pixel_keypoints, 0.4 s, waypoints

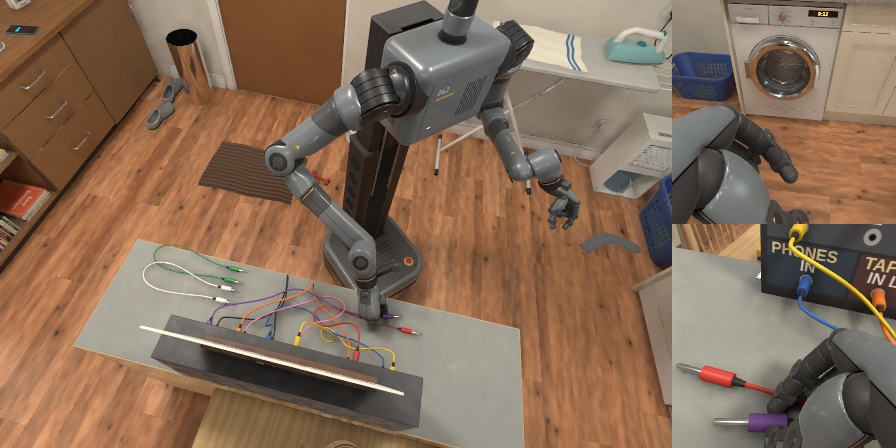R 145 277 1086, 46 49 74, -29 87 -40, 1, tips 16 34 123, 24 57 125, 6 45 64, -13 41 57. L 684 1 1106, -5 91 40, -96 6 -26, 12, tips 17 -27 123, 25 -66 125, 6 -44 75, -13 -40 67. Base. Camera 1076, 5 -52 -85

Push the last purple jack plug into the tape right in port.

R530614494547631492546637496t503506499i500495498m500500500r500502499 L732444500t500501500i500500500m500500499r500500500 B500500500
